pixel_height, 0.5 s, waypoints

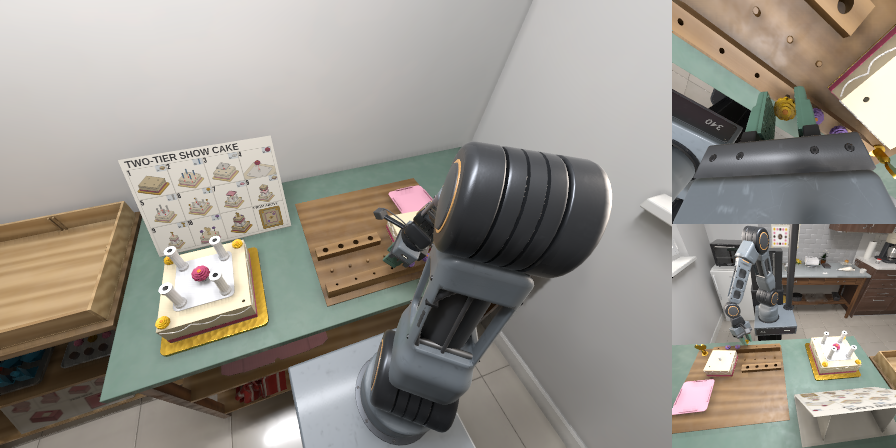R 154 581 397, -31 94 15, 45 0 89, 27. Base. Camera 683, 0 75 66, 100 0 0

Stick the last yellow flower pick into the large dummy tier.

R381242178500502501494
